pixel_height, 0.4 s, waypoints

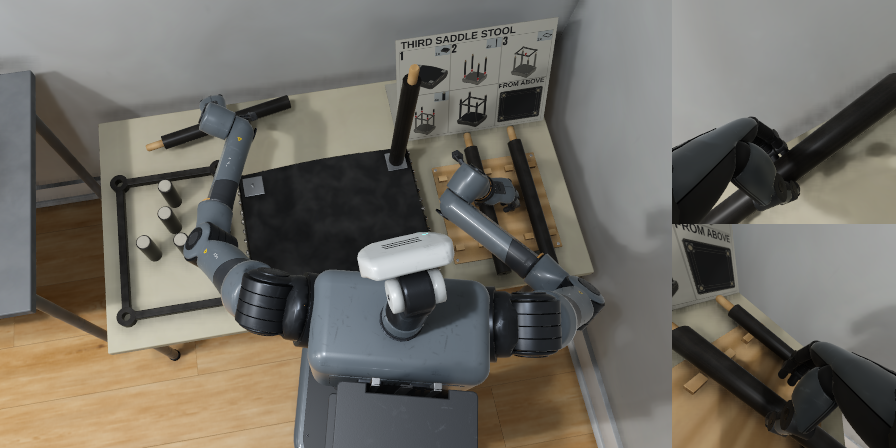R 399 1487 610, 0 100 -1, 98 0 19, 48, tips 17 14 123, 26 79 125, 6 79 125, -15 79 121. L -311 1493 844, 0 100 0, 35 1 -94, 32, tips 17 -22 124, 26 -70 125, 6 -70 125, -15 -70 121. Base. Camera 1550, 0 94 34, 100 0 0

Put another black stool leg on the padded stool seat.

R490199064500500500499t500500500i500499500m500499500r500500500 L220111177531523529486t502476494i499513497m500508498r500503500 B500500500
